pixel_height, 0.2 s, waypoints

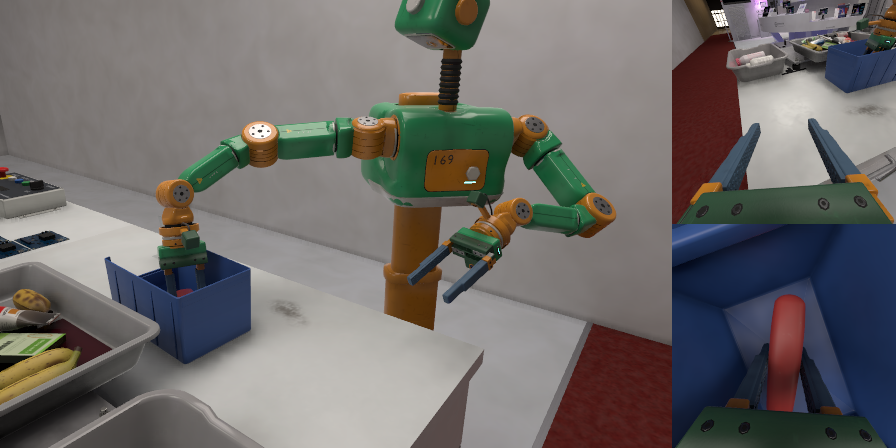R -261 463 785, 11 97 -23, -90 0 -43, 37. L 168 367 735, -74 40 -55, -59 1 81, 70. Camera 483, 1 33 94, 100 -2 0

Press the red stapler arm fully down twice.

R189316020500500500514 L430285116
